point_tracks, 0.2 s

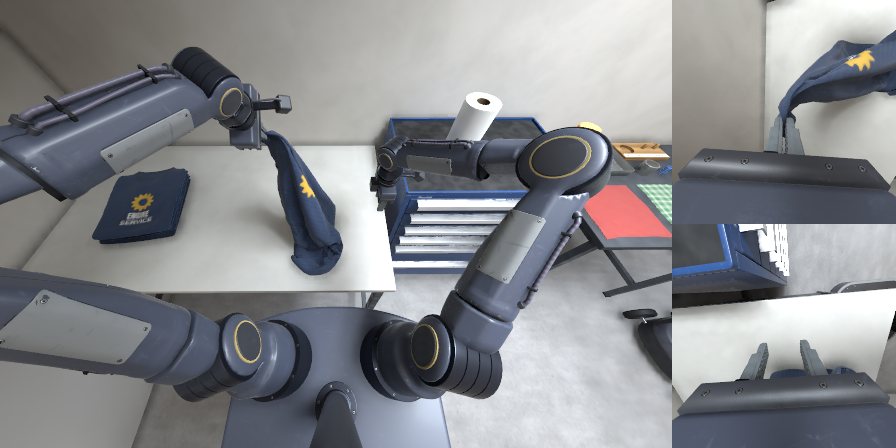R 149 -77 763, 0 45 89, 0 89 -45, 46. L -179 -217 537, 0 -10 99, 0 99 10, 4. Base. Head 0 57. Camera 1587, 0 -54 -84
0: (385.9, 178.2, 0.656)
1: (377.9, 192.3, 0.777)
2: (379.6, 208.6, 0.748)
10: (239.3, 113.1, 0.418)
11: (260.7, 137.5, 0.538)
12: (260.3, 127.2, 0.536)
base: (0.000, 0.000, 0.000)
head: (0.000, 0.999)

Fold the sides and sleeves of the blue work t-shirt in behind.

0: (385.9, 178.2, 0.656)
1: (377.9, 192.2, 0.777)
2: (379.6, 208.6, 0.748)
10: (229.2, 100.4, 0.390)
11: (254.1, 125.1, 0.510)
12: (253.6, 115.7, 0.507)
